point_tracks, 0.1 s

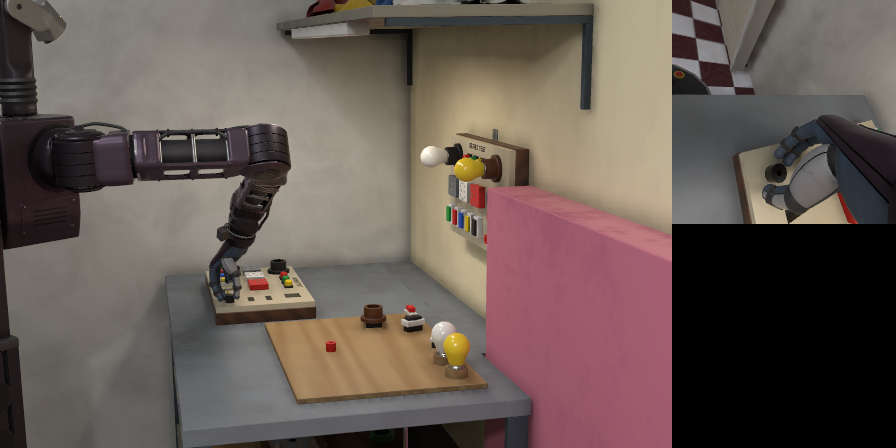R -223 147 2002, 19 98 3, -73 12 67, 28, tips 13 19 104, 20 60 105, 5 60 105, -9 34 55, -18 33 50. Base. Camera 564, -2 -98 -18
0: (216.8, 237.3, 1.998)
1: (236.0, 292.8, 1.986)
2: (220.6, 294.5, 2.018)
3: (0.013, 0.019, 0.104)
4: (0.020, 0.060, 0.105)
5: (0.005, 0.060, 0.105)
6: (-0.009, 0.034, 0.055)
7: (-0.018, 0.033, 0.050)
base: (0.000, 0.000, 0.000)

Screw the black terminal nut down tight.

0: (212.8, 238.7, 1.986)
1: (238.4, 291.7, 1.995)
2: (217.1, 296.0, 2.008)
